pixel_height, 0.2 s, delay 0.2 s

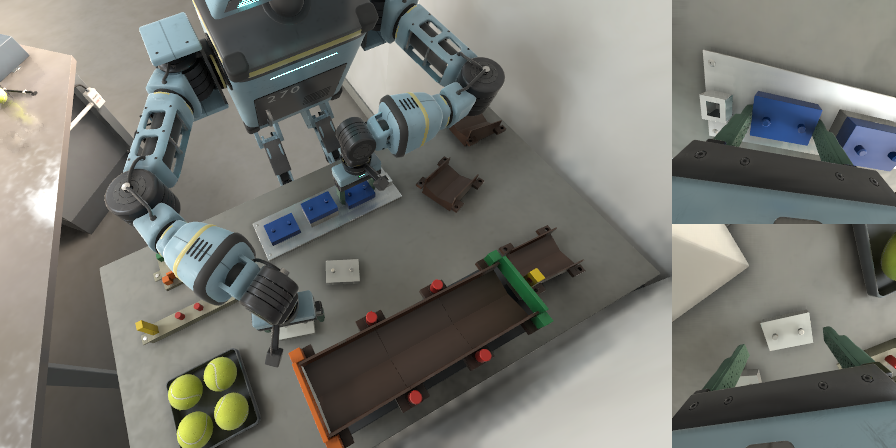R -140 723 147, 0 100 0, -98 0 -18, 104. L 2 767 491, 0 100 0, -89 0 -45, 79. Base. Camera 794, -6 89 46, 100 7 0

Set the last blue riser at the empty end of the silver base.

R294322032 L356192027500500500515 B500500500
